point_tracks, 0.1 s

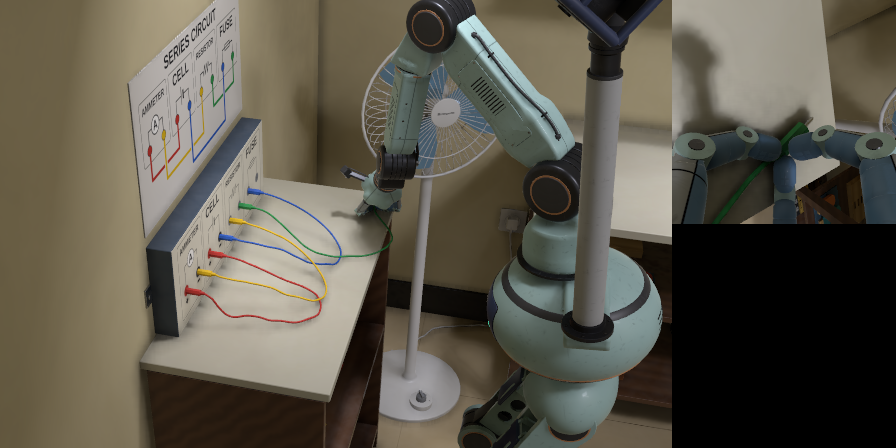R 88 -45 2147, -15 34 93, 76 -55 33, 8, tips 0 -11 133, 11 6 133, -9 6 133. Base. Camera 1122, 2 -84 -54
0: (382.4, 185.0, 2.035)
1: (367.8, 207.3, 2.142)
2: (376.5, 201.0, 2.151)
3: (0.000, -0.011, 0.133)
4: (0.011, 0.006, 0.133)
5: (-0.009, 0.006, 0.133)
base: (0.000, 0.000, 0.000)

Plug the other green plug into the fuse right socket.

0: (382.2, 185.6, 2.037)
1: (368.9, 207.0, 2.145)
2: (375.2, 202.4, 2.152)
3: (0.000, -0.008, 0.131)
4: (0.005, 0.003, 0.130)
5: (-0.005, 0.003, 0.129)
